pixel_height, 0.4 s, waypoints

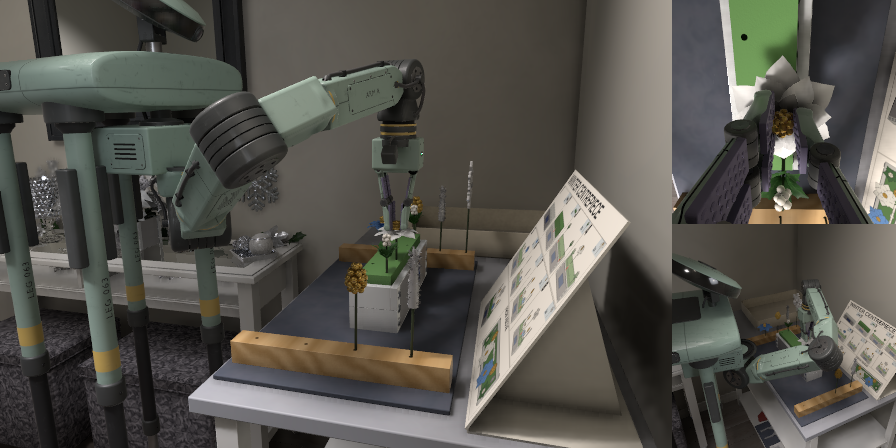R 106 203 918, -1 100 1, 95 2 -31, 13. Base. Camera 383, -1 22 98, 100 3 0

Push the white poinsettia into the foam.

R396217183500500501494 B500500500
